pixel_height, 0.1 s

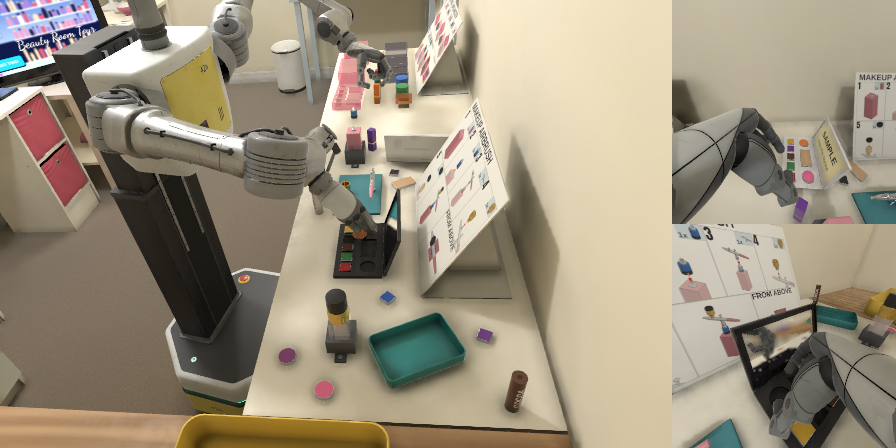R 7 738 888, 45 86 23, 45 1 -89, 27, tips 15 21 122, 17 81 124, 7 47 80, -11 43 71. L 62 579 1341, 7 82 -57, -99 0 -12, 16, tips 16 -28 122, 18 -73 123, 7 -47 80, -11 -44 71. Base. Camera 778, -7 64 77, 99 10 0

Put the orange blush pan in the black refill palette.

R368220044t500500500i500500500m500500500r500500500 L374086199500500500501t500501500i500501500m500500500r500500499 B500500500
